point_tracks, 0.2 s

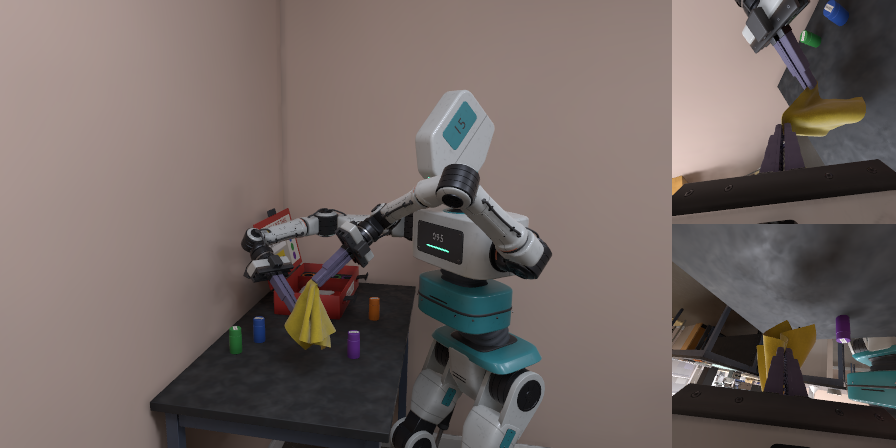R -119 234 1381, 53 71 -47, 71 -7 70, 3. L -47 150 1305, -70 66 -26, 44 69 58, 4. Base. Camera 669, 0 -98 -19
0: (273.0, 273.4, 1.437)
1: (289.8, 306.1, 1.373)
2: (296.0, 304.6, 1.389)
10: (348.6, 248.8, 1.337)
11: (319.5, 281.9, 1.312)
12: (315.4, 276.4, 1.299)
base: (0.000, 0.000, 0.000)

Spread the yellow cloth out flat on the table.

0: (271.9, 274.0, 1.443)
1: (287.9, 307.1, 1.379)
2: (294.9, 305.4, 1.397)
10: (346.8, 248.7, 1.339)
11: (317.8, 281.6, 1.315)
12: (314.3, 277.1, 1.304)
